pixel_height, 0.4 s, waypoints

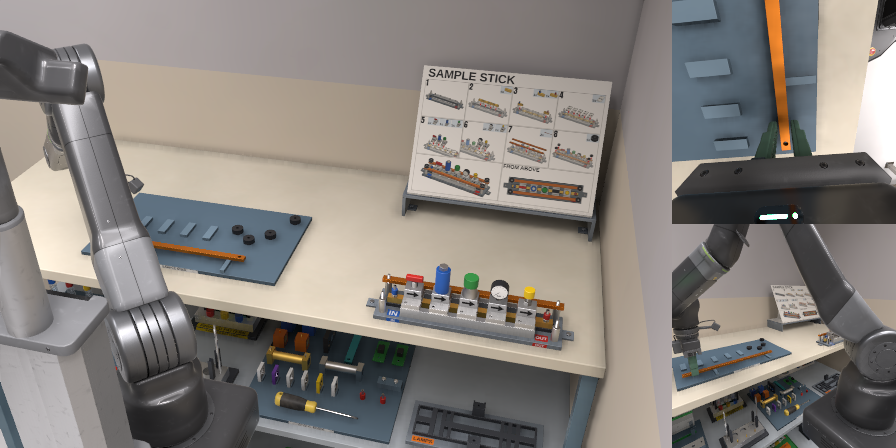R -512 902 1366, 0 100 0, -26 0 -96, 19. Base. Camera 933, -1 54 84, 100 1 0

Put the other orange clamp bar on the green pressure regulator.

R112230042500500500481 B500500500
